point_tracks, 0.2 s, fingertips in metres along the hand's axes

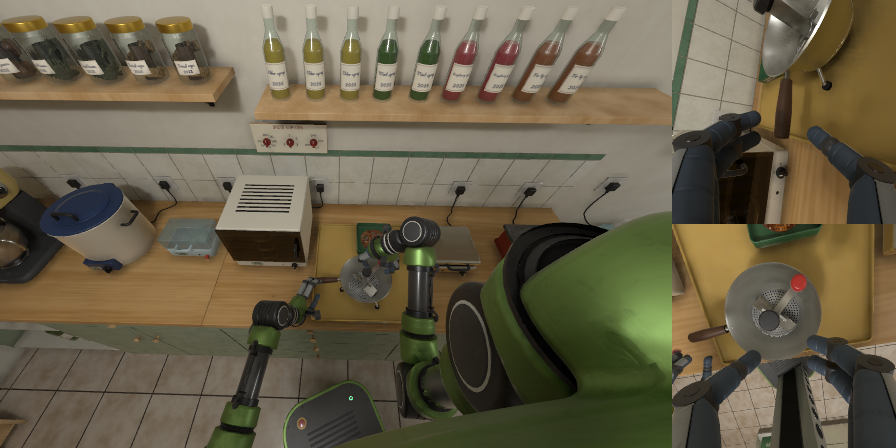R 132 136 784, -1 55 84, 99 11 -6, 46, tips 0 -32 145, 12 31 147, -12 31 147. L -69 231 859, 45 -34 83, 3 93 36, 47, tips 0 33 145, 12 -31 146, -12 -31 146. Base. Camera 1824, 0 -62 -78
0: (382.5, 248.0, 0.684)
1: (365.8, 264.1, 0.786)
2: (386.5, 266.6, 0.782)
3 thumb: (0.000, -0.032, 0.145)
4 index: (0.012, 0.031, 0.147)
5 middle: (-0.012, 0.031, 0.147)
10: (295.5, 310.4, 0.759)
11: (315.9, 296.5, 0.871)
12: (314.8, 280.7, 0.847)
13 thumb: (0.000, 0.033, 0.145)
14 index: (0.012, -0.031, 0.146)
15 middle: (-0.012, -0.031, 0.146)
base: (0.000, 0.000, 0.000)

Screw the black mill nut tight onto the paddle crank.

0: (385.9, 247.5, 0.667)
1: (368.3, 263.3, 0.770)
2: (389.5, 265.9, 0.766)
4 index: (0.012, 0.032, 0.147)
10: (292.2, 313.9, 0.745)
11: (313.3, 299.3, 0.857)
12: (312.1, 283.3, 0.833)
